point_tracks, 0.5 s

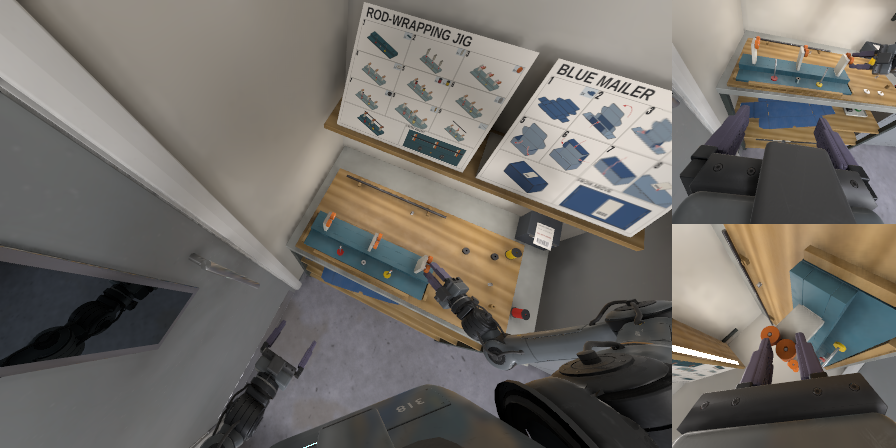R 330 161 831, -36 -60 72, -27 80 53, 34. L -111 320 687, 47 -57 68, 86 48 -18, 94. Base. Camera 957, 0 -36 -93
0: (455.4, 298.2, 0.745)
1: (434.3, 264.2, 0.817)
2: (426.8, 275.0, 0.845)
10: (268.7, 376.9, 0.606)
11: (312.8, 346.3, 0.677)
12: (279.9, 323.7, 0.698)
base: (0.000, 0.000, 0.000)

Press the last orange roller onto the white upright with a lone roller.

0: (459.6, 299.9, 0.744)
1: (438.1, 265.7, 0.816)
2: (430.5, 276.5, 0.845)
10: (268.8, 377.0, 0.606)
11: (312.9, 346.3, 0.677)
12: (280.0, 323.7, 0.698)
